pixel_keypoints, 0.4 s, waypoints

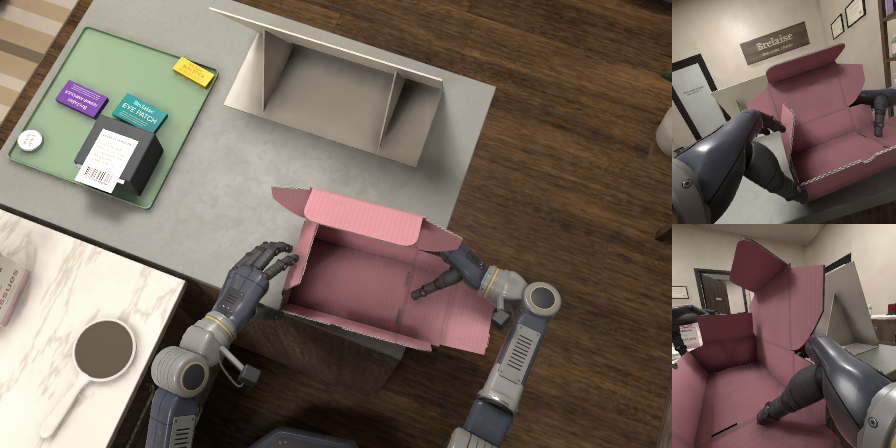R 136 75 1215, -86 15 48, -29 -93 -23, 96, tips 21 -12 123, 22 103 125, 4 107 126, -13 107 122, -28 105 102. L -90 103 1142, 53 -9 84, -22 94 24, 96, tips 15 12 123, 20 -94 127, 4 -107 125, -13 -107 122, -28 -104 102. Base. Camera 2096, 0 -34 -94

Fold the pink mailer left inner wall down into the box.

R632548506578601507562517505t478499497i500500500m500500500r500499500l501499501 L412578510447610509464520511t500500500i501498499m500500500r500499500l500500500 B500500500
